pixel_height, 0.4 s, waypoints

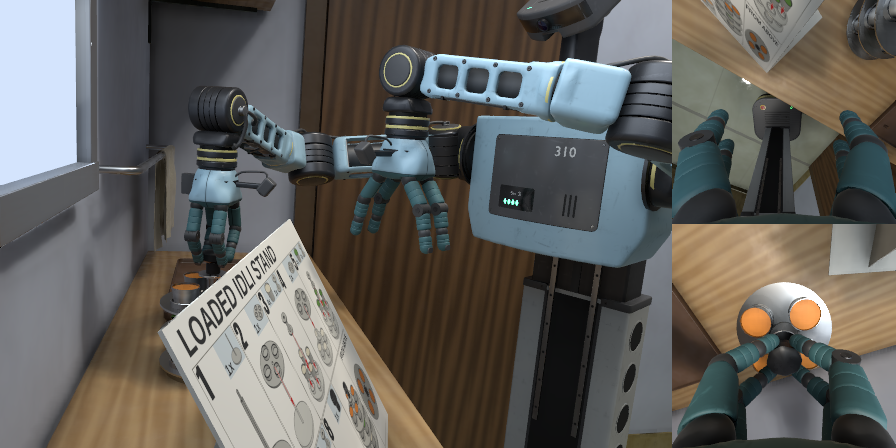R -174 205 841, 0 100 0, -15 0 -99, 9, tips 19 -12 129, 19 13 130, -19 15 130, -19 -14 130. L 98 141 779, 0 100 0, -67 0 74, 112, tips 19 66 131, 19 -66 131, -19 -66 131, -19 66 131. Base. Camera 386, 1 17 99, 100 -7 0

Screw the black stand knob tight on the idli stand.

R213253184500500500501t500499501i500501500m500501500r500499500 L397232246 B500500500
